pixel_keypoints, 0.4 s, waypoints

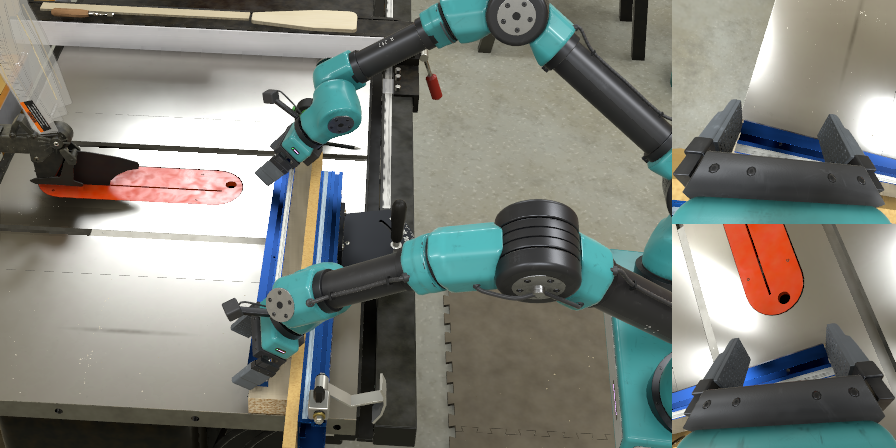R -124 -123 2103, -67 49 55, 24 -56 79, 94. L -146 209 1711, -66 56 50, -9 -72 69, 94. Camera 1350, 3 -76 -65

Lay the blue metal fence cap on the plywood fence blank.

R484367500436439500452395500 L465639506417654507420738508
